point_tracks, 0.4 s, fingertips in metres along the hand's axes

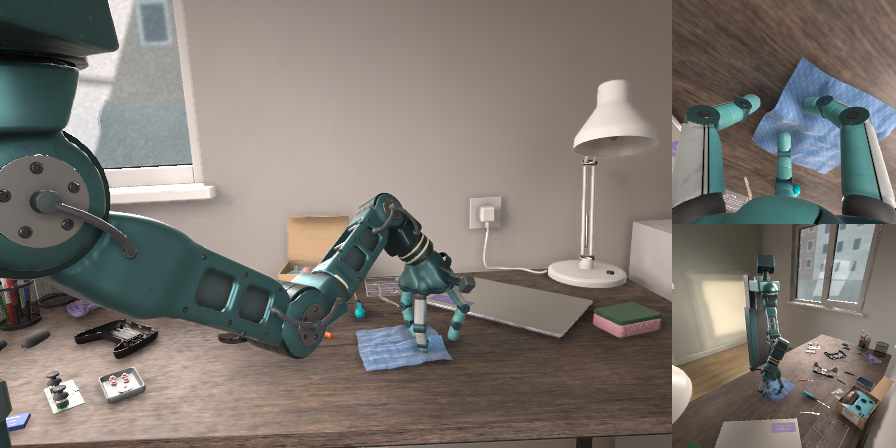R 170 202 826, 11 97 21, -99 13 -6, 54, tips 0 -41 153, 29 17 152, -28 16 152. Camera 397, -6 -98 -21
0: (424.5, 272.0, 0.801)
1: (449.2, 332.1, 0.828)
2: (408.9, 337.9, 0.824)
3 thumb: (0.000, -0.041, 0.153)
4 index: (0.029, 0.017, 0.152)
5 middle: (-0.028, 0.016, 0.152)

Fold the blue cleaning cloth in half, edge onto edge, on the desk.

0: (424.6, 274.2, 0.802)
1: (447.1, 334.4, 0.829)
2: (411.2, 339.7, 0.825)
3 thumb: (0.000, -0.026, 0.153)
4 index: (0.027, 0.016, 0.153)
5 middle: (-0.027, 0.016, 0.153)
